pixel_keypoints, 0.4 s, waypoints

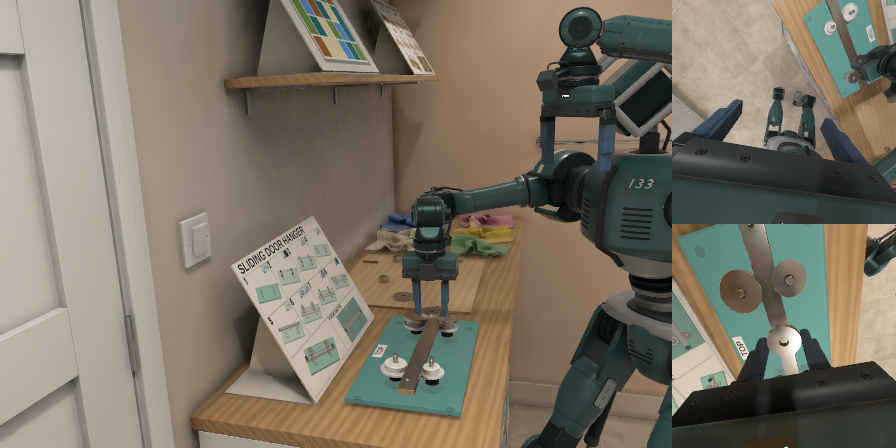R 202 180 1223, 6 97 22, 95 2 -32, 45. L 395 -105 955, 5 97 23, -40 -19 90, 110. Base. Camera 570, -5 -97 -23

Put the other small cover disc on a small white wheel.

R601553462588635461616638463 L739294500 B500500500
